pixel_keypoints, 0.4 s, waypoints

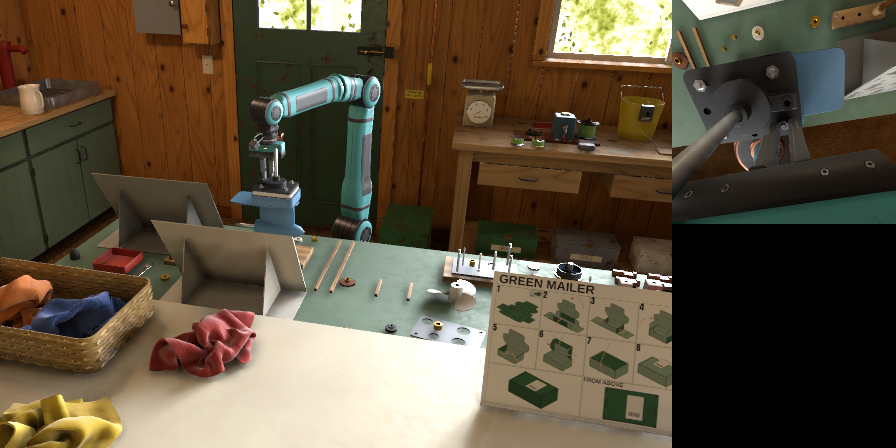R -230 -159 2000, -2 91 41, -99 -9 15, 14. Base. Camera 967, 2 -91 -41

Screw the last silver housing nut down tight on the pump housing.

R431377500438428501424428499 B500500500
